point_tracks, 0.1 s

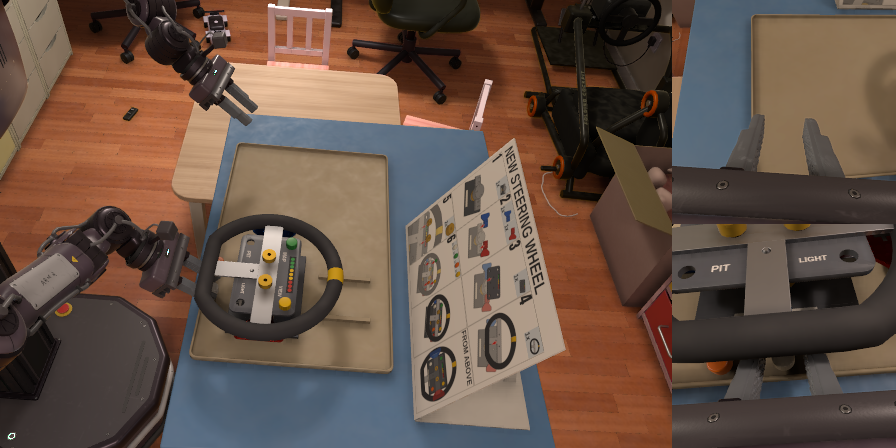R -228 112 1060, 71 48 51, -4 75 -65, 34. L -185 -235 1230, 69 57 45, -18 74 -65, 35. Base. Camera 919, 8 -65 -75
0: (152.1, 254.4, 0.999)
1: (212.4, 272.3, 1.078)
2: (206.9, 296.9, 1.042)
10: (202.1, 73.0, 1.176)
11: (243.5, 119.9, 1.212)
12: (250.7, 104.0, 1.248)
base: (0.000, 0.000, 0.000)

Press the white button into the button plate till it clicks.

0: (152.3, 254.3, 0.999)
1: (210.9, 279.6, 1.067)
2: (208.8, 288.9, 1.053)
10: (202.2, 73.0, 1.176)
11: (243.6, 119.9, 1.212)
12: (250.8, 104.0, 1.248)
